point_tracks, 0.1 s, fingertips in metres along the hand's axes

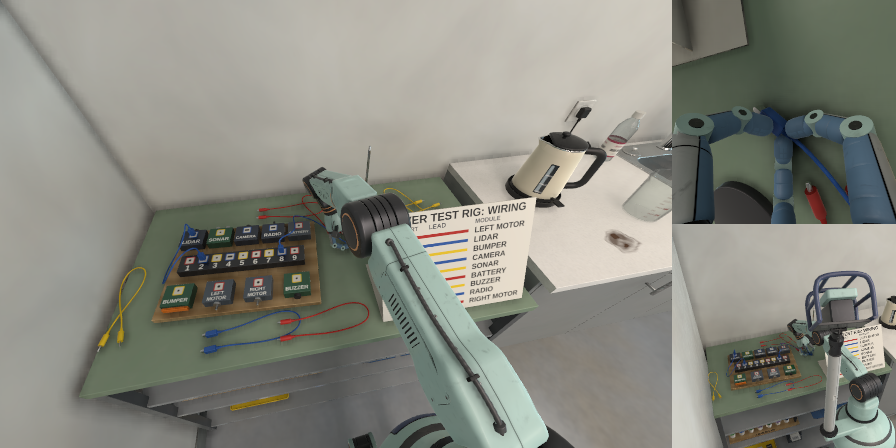R 52 72 888, 41 77 48, -76 0 65, 12, tips 0 -20 131, 10 5 133, -10 5 133. Base. Camera 1554, 0 -68 -73
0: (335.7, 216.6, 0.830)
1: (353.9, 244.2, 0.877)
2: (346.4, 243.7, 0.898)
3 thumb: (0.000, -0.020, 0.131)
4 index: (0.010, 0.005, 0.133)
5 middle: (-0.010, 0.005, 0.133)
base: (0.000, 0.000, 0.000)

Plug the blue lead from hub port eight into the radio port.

0: (336.1, 217.4, 0.831)
1: (352.7, 244.9, 0.883)
2: (348.1, 244.6, 0.896)
3 thumb: (0.000, -0.011, 0.127)
4 index: (-0.001, -0.001, 0.124)
5 middle: (0.002, -0.001, 0.124)
